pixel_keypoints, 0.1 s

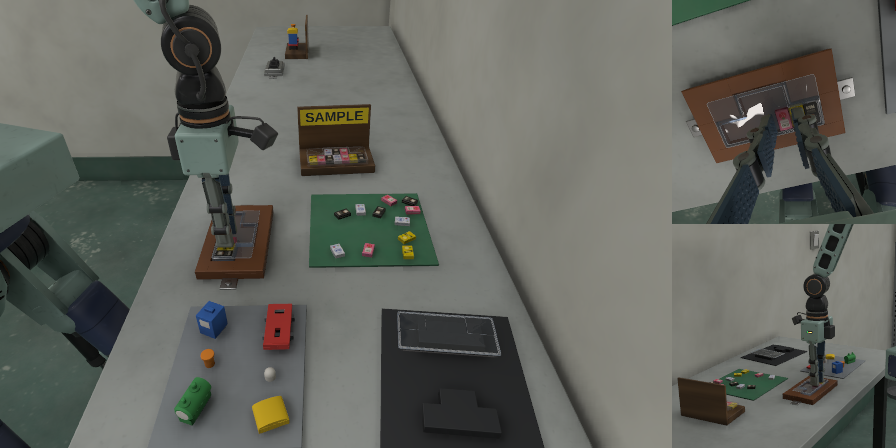R -171 7 704, 0 80 60, 3 60 -80, 21. Camera 1272, 0 -80 -60

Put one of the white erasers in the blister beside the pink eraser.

R384383485398477487394501486
